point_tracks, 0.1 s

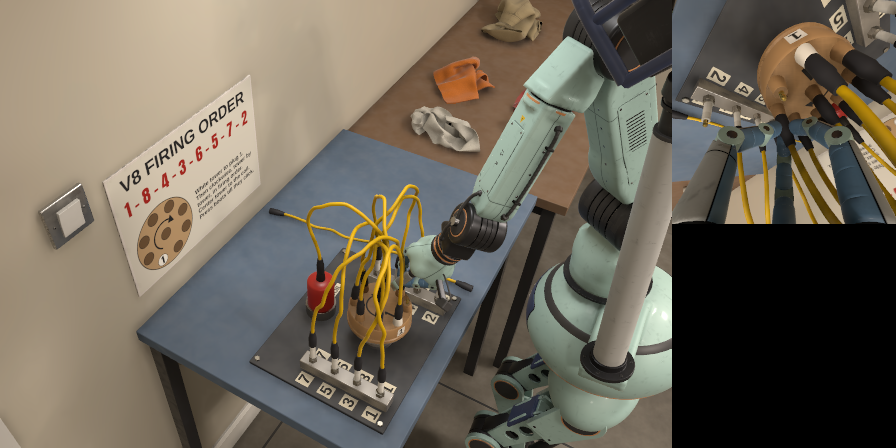R 135 110 1242, -40 42 82, -85 -50 -16, 9, tips 0 -11 145, 13 8 145, -9 6 145. Base. Camera 1904, 1 -73 -69
0: (434.6, 256.0, 1.144)
1: (408.8, 282.0, 1.245)
2: (396.6, 275.0, 1.240)
3: (0.000, -0.011, 0.145)
4: (0.013, 0.008, 0.145)
5: (-0.009, 0.006, 0.145)
base: (0.000, 0.000, 0.000)

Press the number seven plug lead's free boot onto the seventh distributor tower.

0: (434.3, 255.4, 1.143)
1: (410.0, 282.3, 1.244)
2: (394.8, 273.6, 1.238)
3: (0.000, 0.009, 0.132)
4: (-0.015, -0.009, 0.124)
5: (0.018, -0.011, 0.123)
